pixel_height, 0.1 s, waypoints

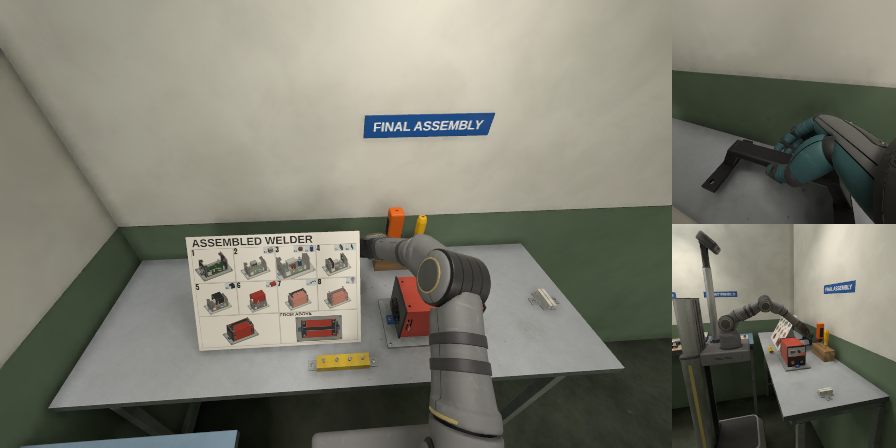R -39 644 627, -71 71 -4, -6 0 100, 17, tips 13 24 104, 18 54 106, 4 54 105. Base. Camera 715, 0 64 77, 100 0 0

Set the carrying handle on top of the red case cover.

R324242117500500500485t501515495i499491497m500494498 B500500500
